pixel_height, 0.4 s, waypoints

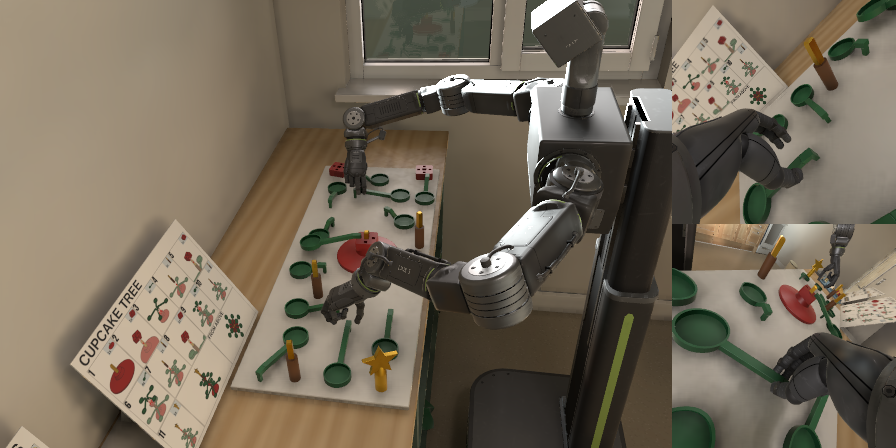R 2 949 1531, 0 100 0, -9 0 -100, 7, tips 13 29 104, 20 49 105, 5 49 105, -8 34 53, -18 33 48. L -51 922 964, 0 100 0, 98 0 -21, 36, tips 13 -15 104, 20 -64 106, 5 -64 106, -8 -33 55, -18 -33 50. Base. Camera 991, -4 57 82, 100 8 0

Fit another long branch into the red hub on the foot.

R362184071500500500493t501514495i498491497m500492497r500500498l500500497 L345318070500500500501t500500500i500501500r500500499l500500500 B500500500
